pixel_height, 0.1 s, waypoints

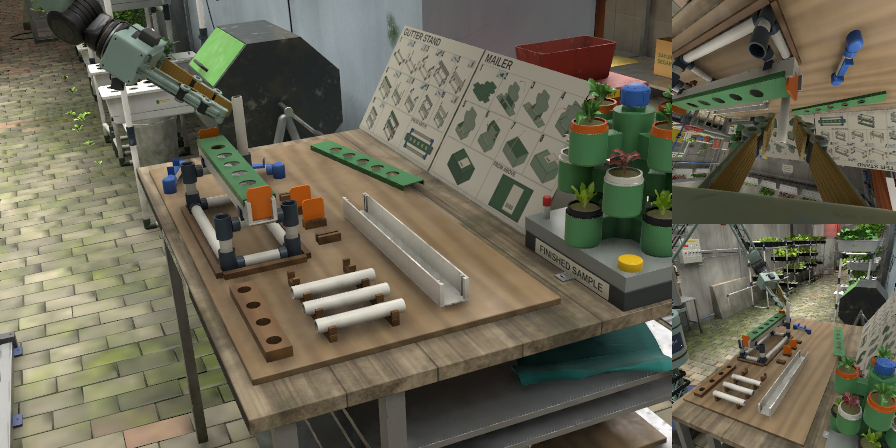R -274 408 1599, 80 58 -13, 16 0 99, 38. Base. Camera 628, -3 39 92, 100 7 0

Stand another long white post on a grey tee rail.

R208082278501498511500 B500500500
